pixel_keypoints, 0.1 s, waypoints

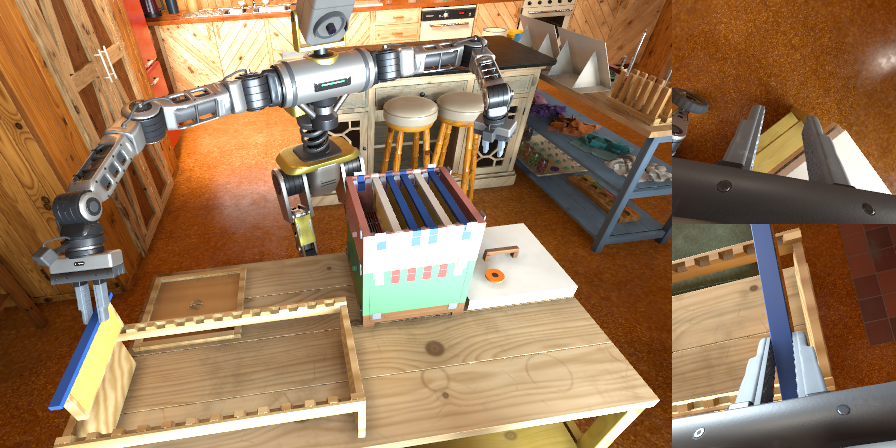R -462 176 719, 10 99 9, -99 11 -8, 18. L 504 -236 1201, 28 57 77, 74 39 -55, 36. Base. Camera 821, -4 -79 -62

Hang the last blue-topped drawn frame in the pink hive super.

R264511485280603483269606485 L657345500 B500500500
